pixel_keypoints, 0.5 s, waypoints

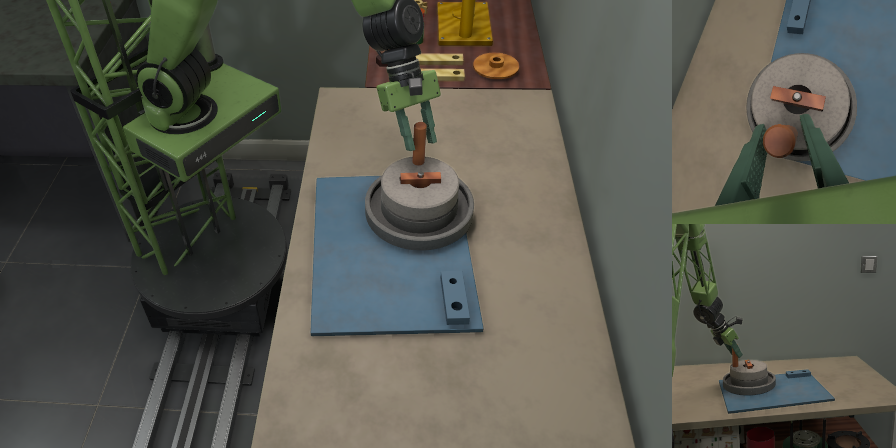R 172 -156 1323, 26 92 28, -90 34 -26, 39. Base. Camera 995, -5 -70 -71

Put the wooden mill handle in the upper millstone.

R569287497597368498569383497 B500500500
